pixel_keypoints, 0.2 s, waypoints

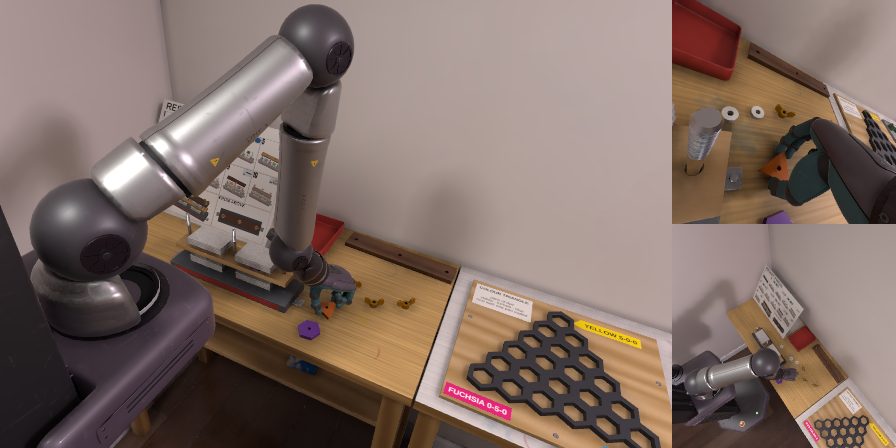R -16 177 963, -8 82 56, 79 -29 54, 34, tips 15 20 124, 24 69 125, 6 69 125, -10 41 62, -21 39 56. Base. Camera 700, 8 -83 -56

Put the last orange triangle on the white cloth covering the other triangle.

R496555500485624504498613495t500507499i500497499m500497499r500500497l500500498 B500500500
